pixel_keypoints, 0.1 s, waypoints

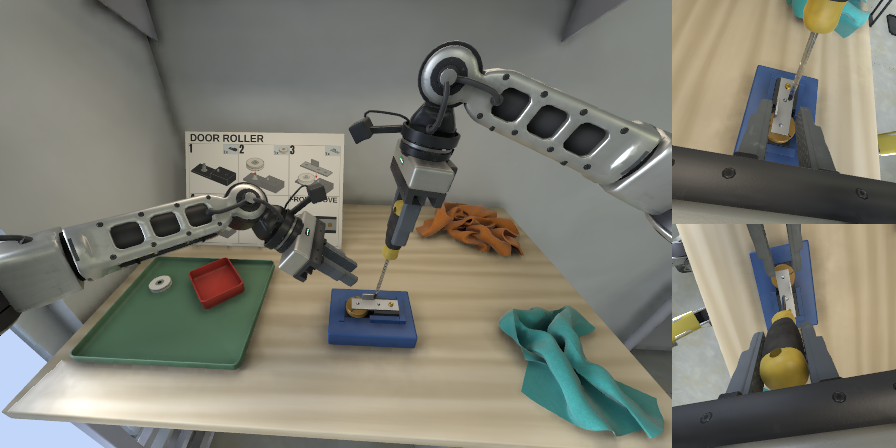R 94 8 413, -15 82 55, 1 -56 83, 33. L 23 84 479, 78 53 33, -4 57 -82, 24. Base. Head -9 34. Camera 470, 0 -82 -57

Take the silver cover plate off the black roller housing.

R579393500568519514563495493 L465530542517595539518569536 B500500500 E501500
